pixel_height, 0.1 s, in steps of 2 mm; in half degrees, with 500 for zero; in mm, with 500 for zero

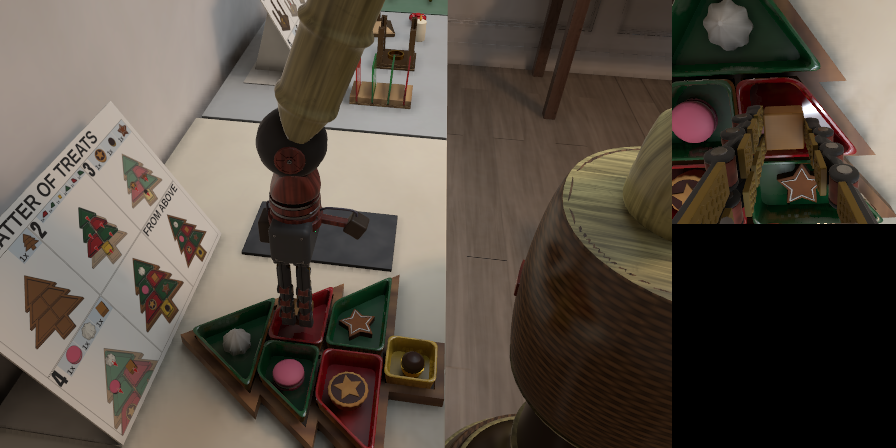R -45 626 554, 1 100 0, 15 0 99, 34. Camera 1481, 1 65 76, 100 -1 0

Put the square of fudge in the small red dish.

R300309420500500500497
